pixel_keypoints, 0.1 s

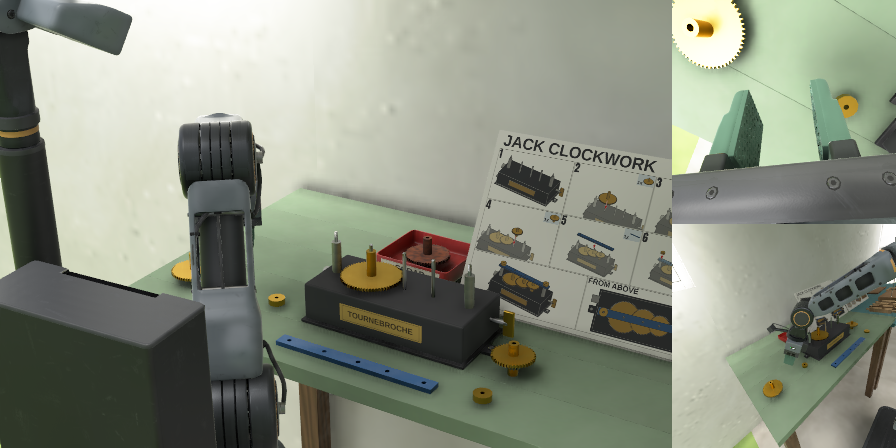R -170 21 1887, 0 69 73, 100 -6 5, 40. Base. Camera 893, -3 -91 -41

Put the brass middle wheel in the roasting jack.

R375462502360539500395535502
